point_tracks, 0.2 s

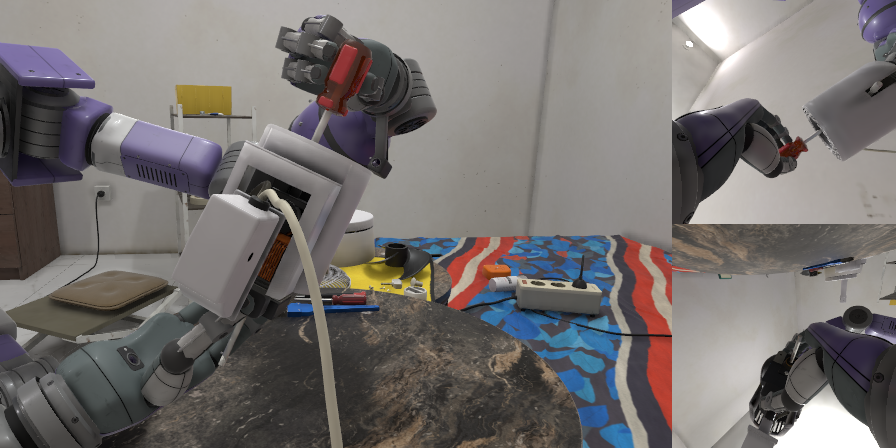R -62 52 364, 73 -67 -13, 22 4 98, 75, tips 23 4 124, 21 95 126, 4 94 125, -12 93 121. L 6 -112 358, 16 27 -95, 92 31 25, 19, tips 17 -29 124, 24 -64 125, 7 -63 124, -10 -43 55. Camera 375, 2 -97 -23
0: (144.2, 393.2, 0.380)
1: (224.8, 300.2, 0.317)
2: (274.3, 287.6, 0.410)
3: (0.023, 0.004, 0.124)
4: (0.021, 0.095, 0.126)
5: (0.004, 0.094, 0.125)
6: (-0.012, 0.093, 0.121)
10: (320.7, 73.9, 0.472)
11: (366.7, 81.2, 0.363)
12: (318.1, 60.4, 0.353)
13: (0.017, -0.029, 0.124)
14: (0.024, -0.064, 0.125)
15: (0.007, -0.063, 0.124)
16: (-0.010, -0.043, 0.055)

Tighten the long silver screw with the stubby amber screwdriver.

0: (144.1, 391.0, 0.379)
1: (229.2, 296.1, 0.324)
2: (271.1, 286.1, 0.403)
3: (0.019, 0.063, 0.106)
4: (0.021, 0.057, 0.122)
5: (0.005, 0.074, 0.123)
6: (-0.012, 0.084, 0.122)
10: (289.9, 50.1, 0.454)
11: (353.8, 72.9, 0.360)
12: (326.3, 59.8, 0.348)
13: (0.019, -0.045, 0.120)
14: (0.022, -0.054, 0.122)
15: (0.006, -0.058, 0.122)
